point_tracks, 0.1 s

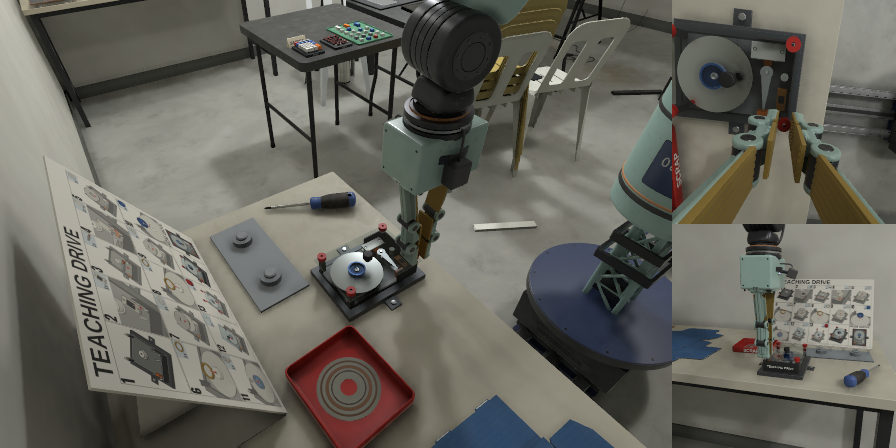R 139 40 691, 2 73 68, 85 -37 37, 15. Base. Camera 1360, -3 -73 -68
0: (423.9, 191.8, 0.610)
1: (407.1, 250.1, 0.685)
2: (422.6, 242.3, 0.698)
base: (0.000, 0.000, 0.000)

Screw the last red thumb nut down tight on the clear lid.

0: (423.7, 192.9, 0.611)
1: (407.0, 248.2, 0.691)
2: (422.5, 245.7, 0.695)
